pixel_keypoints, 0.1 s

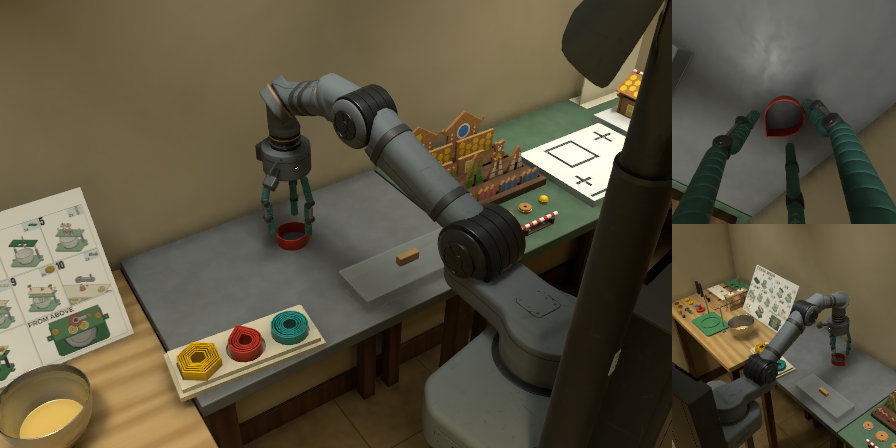R -98 -4 1477, 2 80 60, -91 27 -32, 77. Base. Camera 944, -2 -79 -61

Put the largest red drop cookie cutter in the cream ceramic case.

R451429502475490501434506503 B500500500
